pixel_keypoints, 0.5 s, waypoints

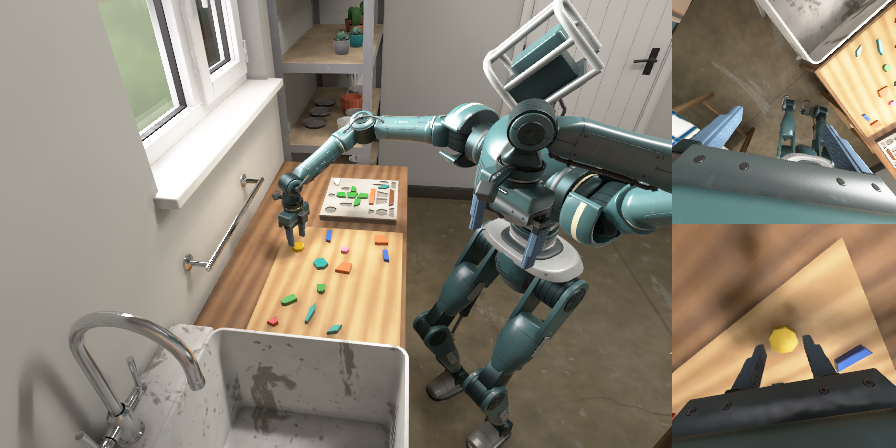R -133 47 1374, 3 81 58, 52 -51 68, 52. L 283 29 697, 3 81 58, -44 -51 74, 110. Base. Camera 887, -3 -81 -58

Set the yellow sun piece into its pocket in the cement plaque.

R458485511454539507468519512 L678433500
